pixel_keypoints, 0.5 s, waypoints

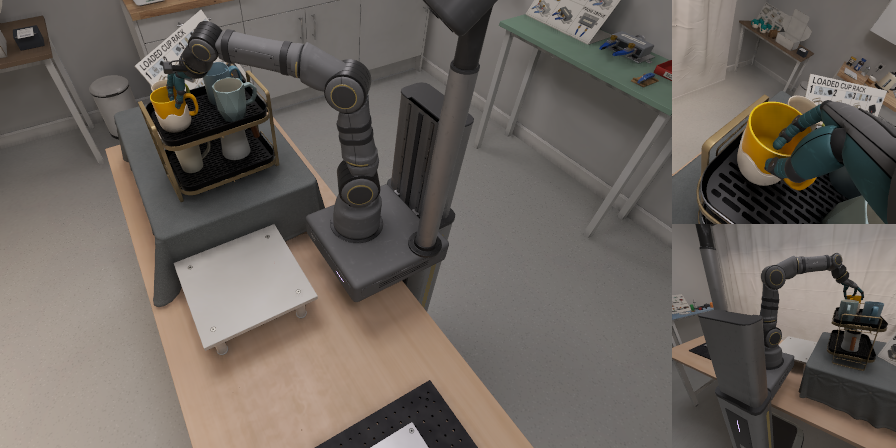R -396 -302 1062, -28 77 57, -58 -61 54, 37, tips 12 29 105, 17 52 104, 3 106 99. Base. Camera 1095, -1 -67 -74

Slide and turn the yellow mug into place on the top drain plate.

R352246503356325504344316489t502534482i500500500m502462506
